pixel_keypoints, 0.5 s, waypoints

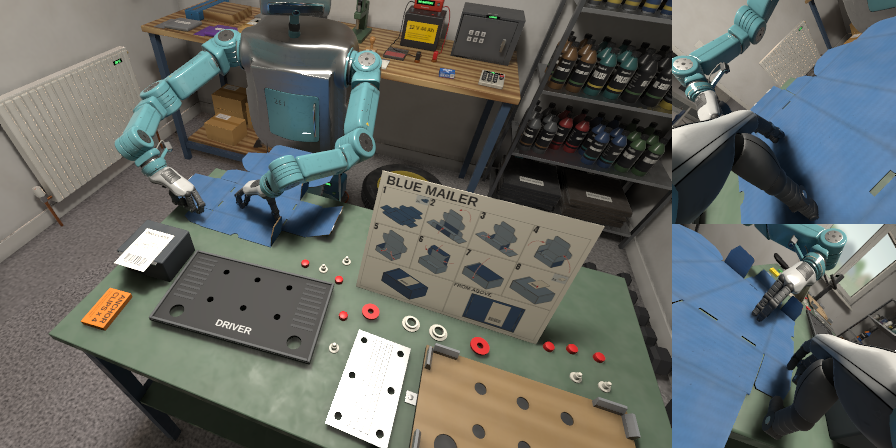R -412 -37 1004, 5 75 66, 86 31 -41, 29, tips 16 16 107, 16 78 107, 6 43 74. L -219 -40 1022, -7 66 75, 90 37 -24, 96, tips 16 11 123, 21 -103 125, 5 -103 125. Base. Camera 1540, 6 -71 -70

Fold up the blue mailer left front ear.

R340428499350478497359484501t500500500i500500500m500500500 L419439514442495512409475514t498498501i500499500m496497502 B500500500
